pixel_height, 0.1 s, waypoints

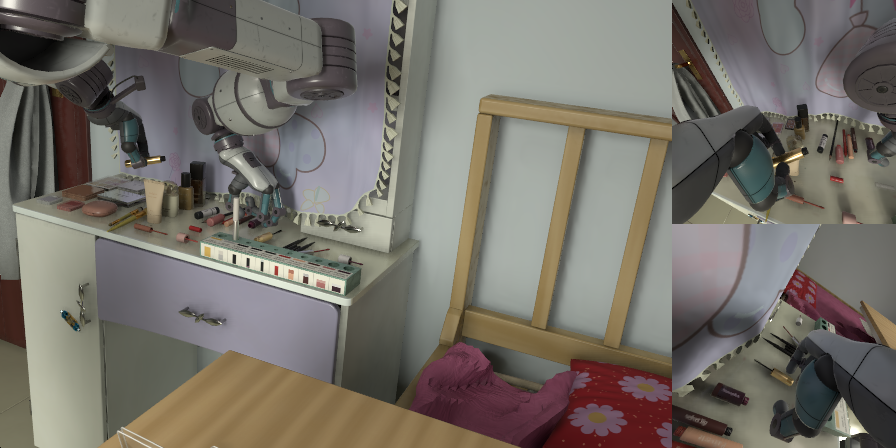R -149 510 1444, -9 99 6, 85 11 -52, 31, tips 23 22 138, 24 93 138, 9 54 93. L -393 404 1459, 33 94 5, 14 1 -99, 3, tips 24 -41 132, 27 -73 135, 9 -56 79. Base. Camera 551, 3 33 94, 100 -8 0

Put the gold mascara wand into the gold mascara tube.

R255222041498502498484t501512495i501491497m500500500 L143165147500499500497t501494497i501506497m500500500 B500499500
